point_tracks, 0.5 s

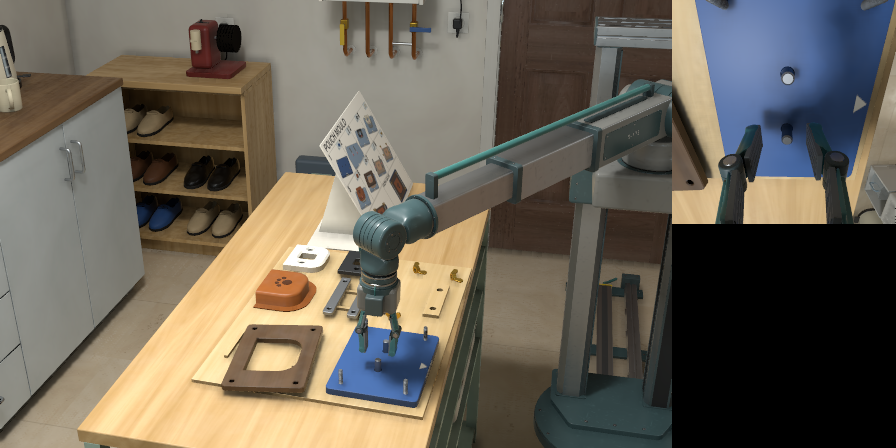R 78 223 1672, 1 89 45, 97 10 -22, 42. Base. Camera 996, -2 -90 -43
0: (377.9, 287.8, 1.618)
1: (360.9, 341.6, 1.679)
2: (393.7, 345.9, 1.665)
base: (0.000, 0.000, 0.000)

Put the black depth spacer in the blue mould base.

0: (376.5, 246.9, 1.734)
1: (360.7, 298.6, 1.795)
2: (391.2, 302.5, 1.780)
